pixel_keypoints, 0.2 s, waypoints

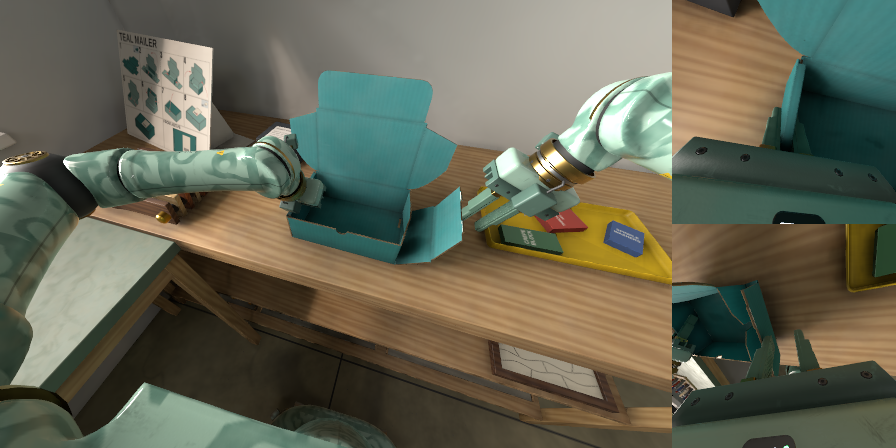R 248 -9 404, -36 51 78, 88 46 11, 29. L -66 -56 546, 17 14 98, 95 23 -20, 9. Base. Head 14 50. Camera 409, 0 -64 -77

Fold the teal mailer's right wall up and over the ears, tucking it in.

R685390461611467482643484463 L455445506477467506469464504 B500500500
